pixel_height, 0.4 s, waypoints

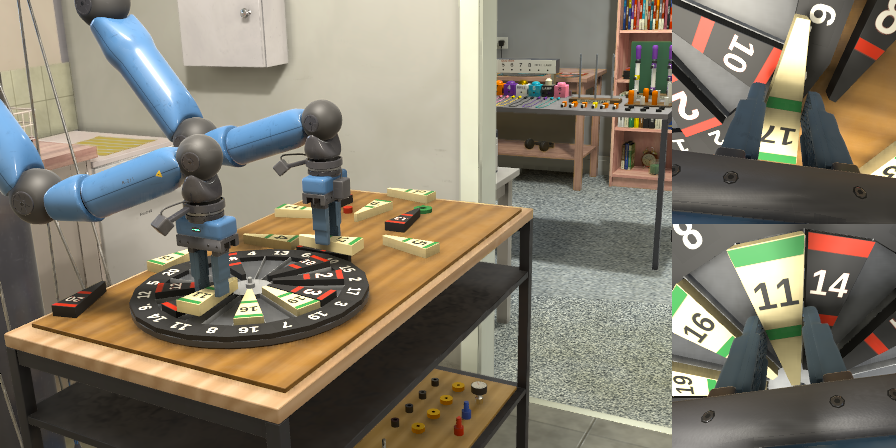R -234 499 1319, 0 100 0, -86 0 52, 32. L -38 482 1525, 0 100 0, 47 0 88, 32. Base. Camera 569, -1 29 96, 100 5 0

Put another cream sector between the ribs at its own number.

R211293056500500500494 L327234088500500500494 B500500500
